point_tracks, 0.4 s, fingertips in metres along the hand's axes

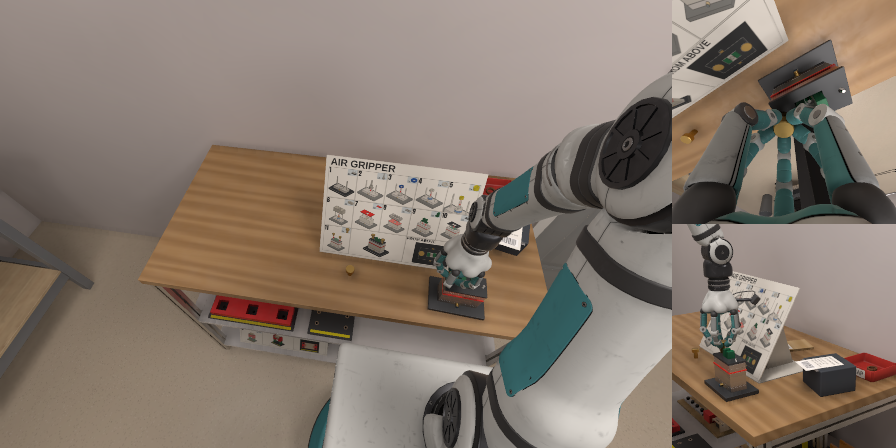R 295 129 806, 0 57 82, -6 82 -57, 20, tips 0 -18 146, 17 -5 146, 10 14 146, -10 15 146, -17 -5 146. Base. Camera 867, 0 -57 -82
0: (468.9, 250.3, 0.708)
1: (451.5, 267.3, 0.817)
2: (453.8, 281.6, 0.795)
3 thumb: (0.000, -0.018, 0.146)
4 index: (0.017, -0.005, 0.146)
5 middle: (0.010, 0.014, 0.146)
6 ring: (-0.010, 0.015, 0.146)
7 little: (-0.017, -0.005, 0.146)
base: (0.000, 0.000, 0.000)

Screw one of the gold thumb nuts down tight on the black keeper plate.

0: (468.8, 250.1, 0.707)
1: (451.0, 266.9, 0.818)
2: (454.3, 281.8, 0.794)
3 thumb: (0.000, -0.019, 0.146)
4 index: (0.018, -0.005, 0.146)
5 middle: (0.011, 0.014, 0.146)
6 ring: (-0.010, 0.016, 0.146)
7 little: (-0.018, -0.006, 0.147)
